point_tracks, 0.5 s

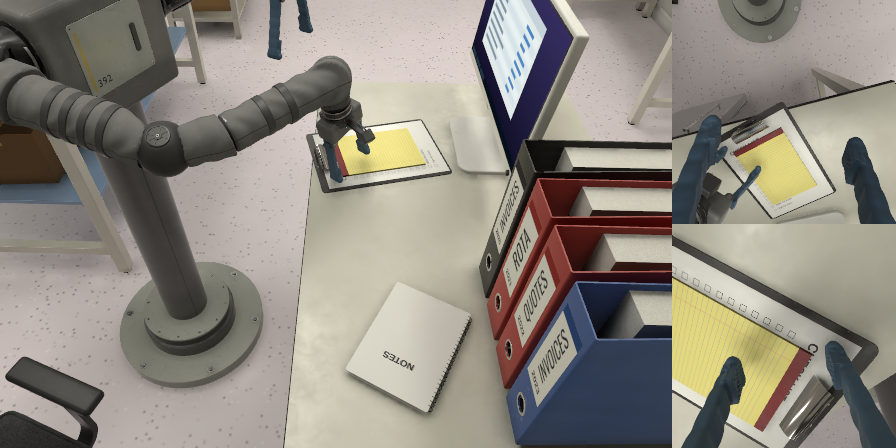R 32 -147 1153, 18 52 84, -65 70 -30, 84. L -102 -414 1103, 0 68 73, 45 -65 61, 124. Camera 785, 0 -68 -73
0: (340.3, 125.5, 1.052)
1: (362.8, 146.0, 1.168)
2: (334.4, 175.4, 1.137)
10: (285.9, -16.5, 1.015)
11: (305.4, 25.8, 1.147)
12: (272.8, 53.1, 1.060)

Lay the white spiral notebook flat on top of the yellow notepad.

0: (345.5, 130.4, 0.967)
1: (370.6, 152.4, 1.081)
2: (341.5, 185.3, 1.049)
10: (285.8, -16.5, 1.015)
11: (305.3, 25.8, 1.147)
12: (272.8, 53.1, 1.060)
